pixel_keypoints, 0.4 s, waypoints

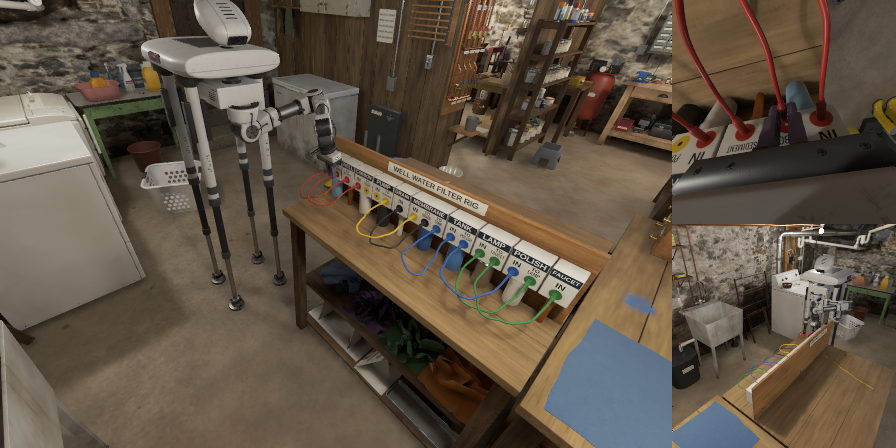R -16 -215 1354, 14 69 70, -66 -46 59, 11. Base. Camera 1625, 4 -81 -59

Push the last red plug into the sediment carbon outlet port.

R492390503498426506495423500 B500500500
